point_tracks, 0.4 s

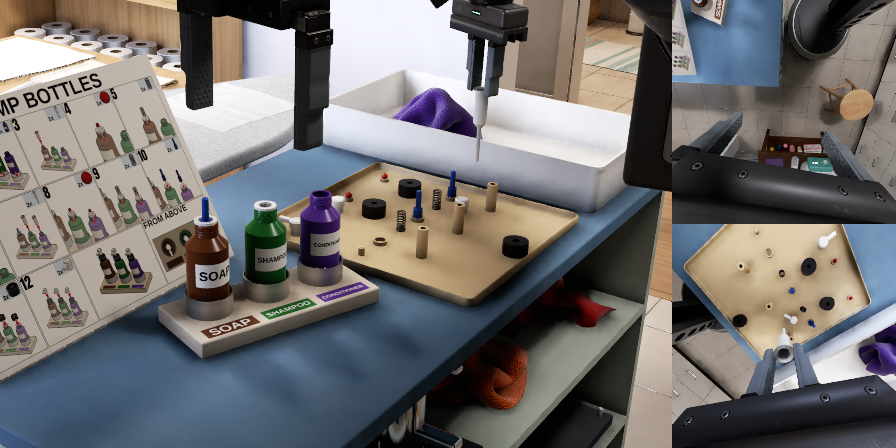R 211 -200 1545, -3 91 40, -57 -35 74, 25. L -62 -83 786, -3 91 40, 71 30 -64, 110. Base. Camera 650, 3 -91 -40
0: (489.3, 0.3, 1.496)
1: (492.7, 87.6, 1.528)
2: (471.5, 79.7, 1.562)
10: (250.3, -57.6, 0.738)
11: (312.1, 132.1, 0.745)
12: (194.7, 89.7, 0.827)
base: (0.000, 0.000, 0.000)

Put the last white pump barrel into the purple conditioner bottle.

0: (438.8, -17.4, 1.400)
1: (437.8, 73.9, 1.441)
2: (428.3, 70.3, 1.456)
10: (248.0, -54.5, 0.737)
11: (310.1, 135.2, 0.744)
12: (192.8, 92.5, 0.827)
